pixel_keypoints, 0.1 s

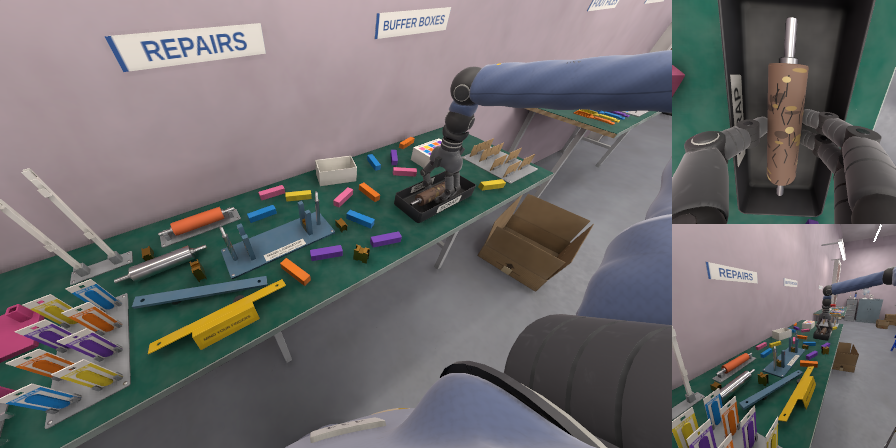R 362 -119 923, 1 70 71, 54 60 -60, 37, tips 0 -30 176, 15 30 178, -15 30 178. Base. Camera 1370, 0 -71 -71

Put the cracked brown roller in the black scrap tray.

R607409503592446498601455507t500528489i500478493m500476492 B500500500
